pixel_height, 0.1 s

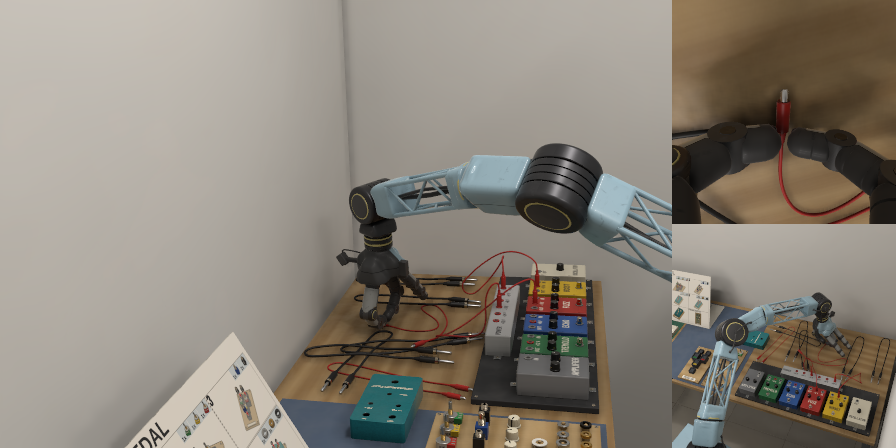R 69 709 1727, 4 100 9, 54 -9 84, 4, tips 0 -14 158, 30 125 157, 0 13 160, -30 125 157. Base. Camera 722, -1 27 96, 100 5 0

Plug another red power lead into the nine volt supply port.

R384323007500500500501t500500500i500500500m500500500r500500500 B500500500
